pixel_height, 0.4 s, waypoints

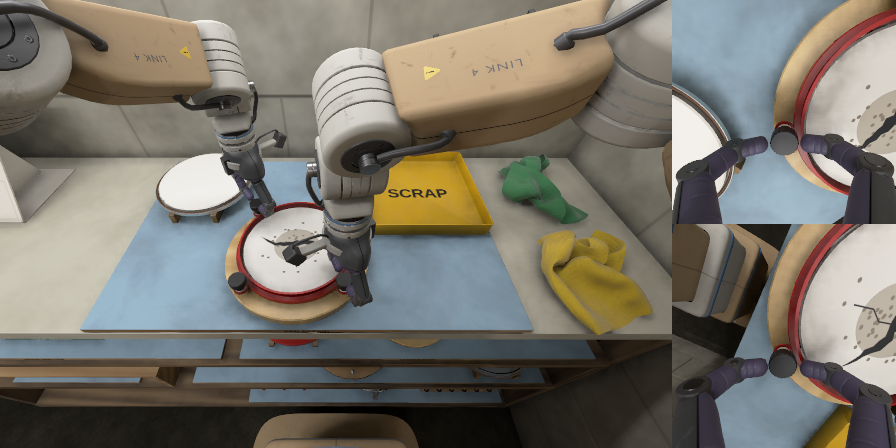R 14 419 239, 0 100 0, -42 0 91, 31, tips 0 -24 130, 0 23 131. L -161 419 414, 0 100 0, 68 0 -74, 31, tips 0 24 130, 0 -23 131. Base. Head 0 49. Camera 488, 0 75 66, 100 0 0

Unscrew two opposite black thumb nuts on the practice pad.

R343282065500500500499t500500500i500500499 L257206064500500500499t500500500i500500500 B500500500 E501500
